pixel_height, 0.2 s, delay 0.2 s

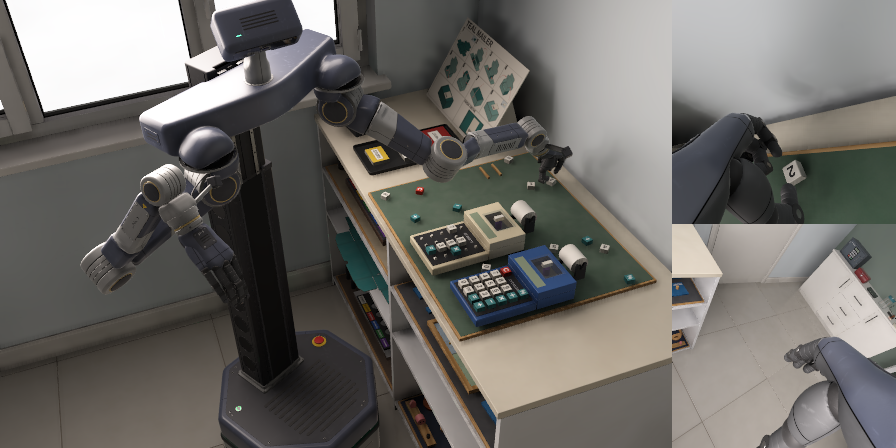R -307 1086 1197, 0 100 0, 74 -1 -67, 96, tips 15 -12 123, 21 106 124, 4 106 125, -13 107 122, -28 104 102. L 533 1376 1897, 0 100 0, -70 0 -72, 19, tips 17 -23 106, 17 -71 108, 7 -43 74, -10 -40 66, -22 -39 60. Base. Camera 1406, -4 62 78, 100 7 0

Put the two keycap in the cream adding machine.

R223282320 L550180019500500500492t501495500i501505500m500500500l500500500 B500500500
